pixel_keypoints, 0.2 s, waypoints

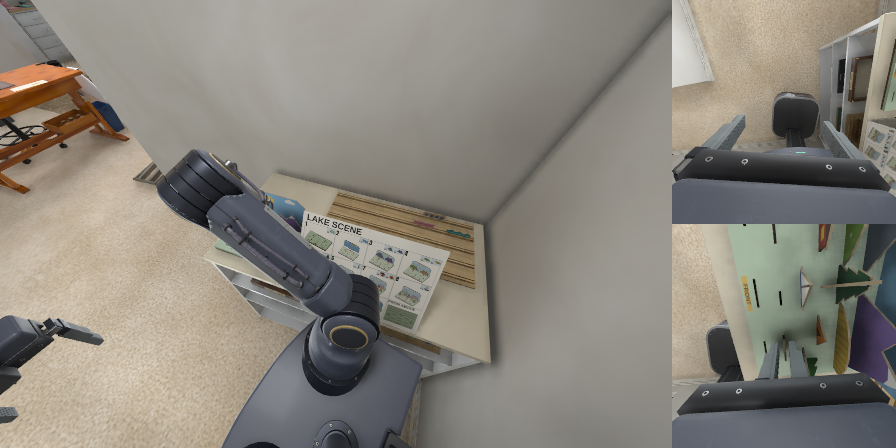R -238 77 824, 0 62 78, 34 -74 58, 13. L -459 243 363, 0 62 78, 53 -66 53, 110. Base. Head -58 52. Camera 1589, 0 -62 -79

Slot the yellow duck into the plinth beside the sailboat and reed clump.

R427472420433512428438501430 L130706500261666500165788500 B500500500 E501500
